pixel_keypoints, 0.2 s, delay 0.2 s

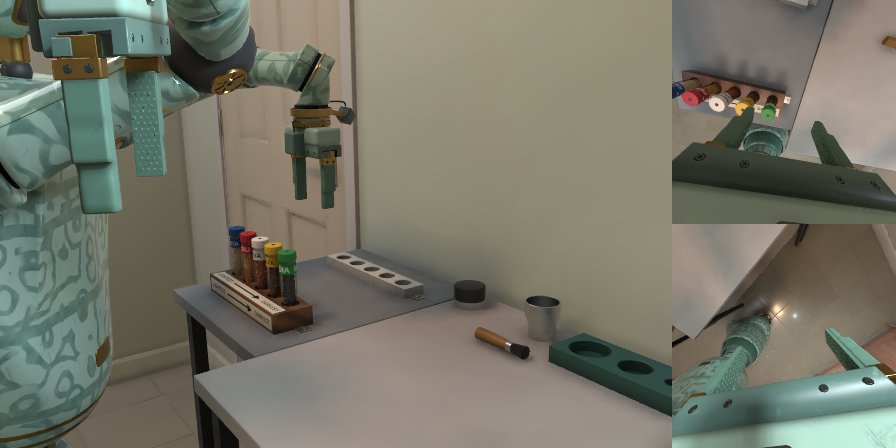R -134 -33 427, 3 97 25, 4 25 -97, 110. L -39 -45 1134, 2 97 24, 54 19 -82, 80. Base. Camera 1261, -3 -97 -25

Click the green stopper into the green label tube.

done
